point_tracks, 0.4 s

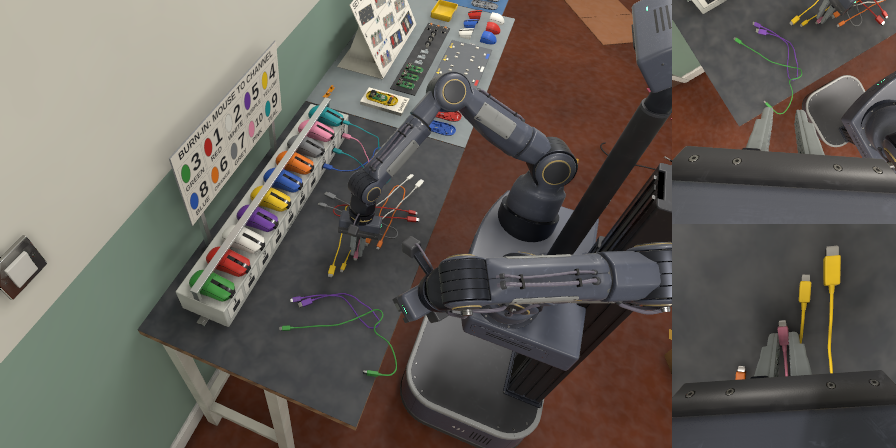R 59 76 1425, -7 77 64, -98 -18 12, 11. L 138 148 954, -23 28 93, 85 -40 33, 26. Base. Camera 1187, 2 -61 -79
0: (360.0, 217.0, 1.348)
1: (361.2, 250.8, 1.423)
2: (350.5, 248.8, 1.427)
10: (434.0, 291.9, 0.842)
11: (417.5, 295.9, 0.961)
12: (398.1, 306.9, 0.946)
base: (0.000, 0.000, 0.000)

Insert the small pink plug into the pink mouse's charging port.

0: (375.6, 191.5, 1.321)
1: (372.1, 227.0, 1.396)
2: (365.4, 224.6, 1.401)
10: (434.1, 291.9, 0.842)
11: (417.5, 295.9, 0.961)
12: (398.2, 306.9, 0.946)
